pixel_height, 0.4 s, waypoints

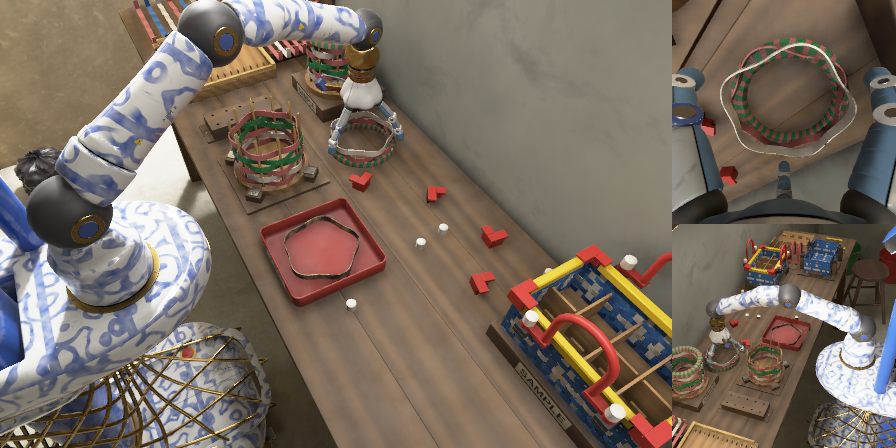R 46 711 862, 0 100 0, 69 1 72, 142, tips 0 -94 140, 81 47 140, -81 47 139. Base. Camera 757, -1 77 63, 100 1 0

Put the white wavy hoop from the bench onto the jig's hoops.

R359131046500500500493t500516506i482489507m519489507 B500500500
